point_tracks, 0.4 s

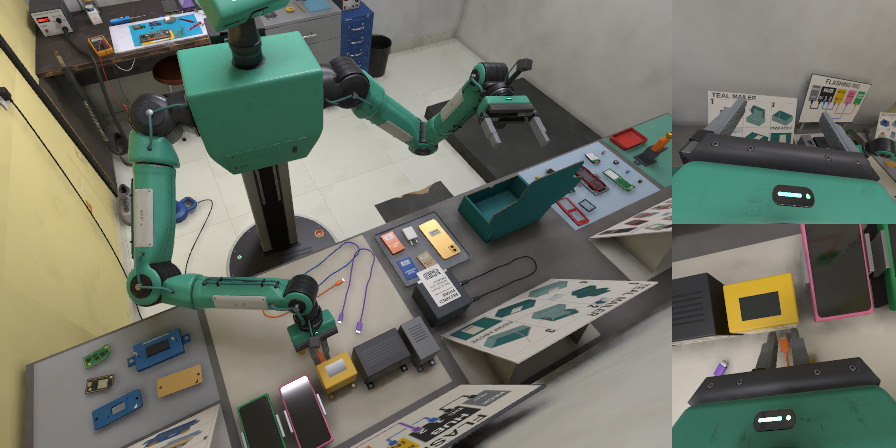R -38 341 907, 20 86 46, -90 35 -27, 20. L 416 -188 804, 14 88 -46, -98 7 -16, 110. Base. Camera 1816, 2 -57 -82
0: (309.3, 321.8, 0.852)
1: (327.3, 352.9, 0.912)
2: (313.1, 359.9, 0.902)
10: (500.2, 101.8, 0.859)
11: (492.6, 140.9, 0.793)
12: (544.3, 139.1, 0.814)
base: (0.000, 0.000, 0.000)

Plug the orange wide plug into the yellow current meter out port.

0: (308.7, 320.7, 0.853)
1: (326.7, 351.9, 0.914)
2: (312.5, 358.8, 0.903)
10: (500.2, 101.8, 0.859)
11: (492.6, 140.9, 0.793)
12: (544.4, 139.1, 0.814)
